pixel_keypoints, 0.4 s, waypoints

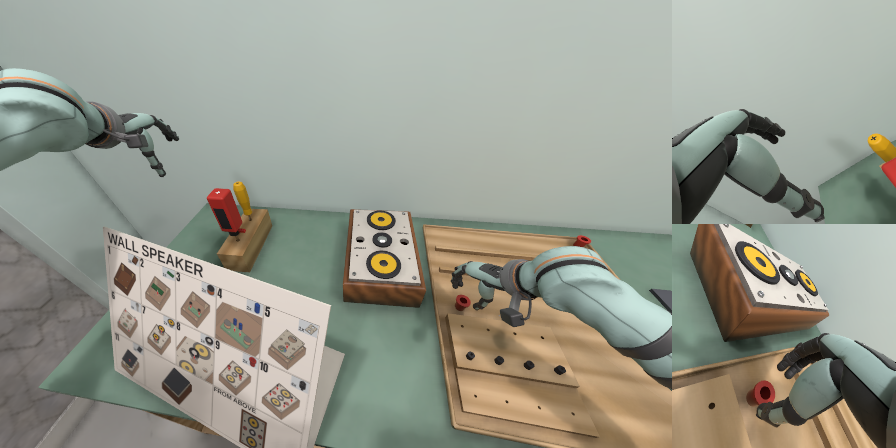R 280 150 505, 3 74 67, -36 -62 70, 42, tips 13 12 105, 18 67 105, 3 67 105. L -351 -147 490, 2 44 90, 6 90 -44, 81, tips 13 8 104, 18 -86 105, 3 -87 105. Base. Head 9 29. Camera 523, -4 -74 -67

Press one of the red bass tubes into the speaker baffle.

R651550505641625500618585508t500499500i500501500m500500500 L282315501324422500337367501t500500500i500500500m500501500 B500500500
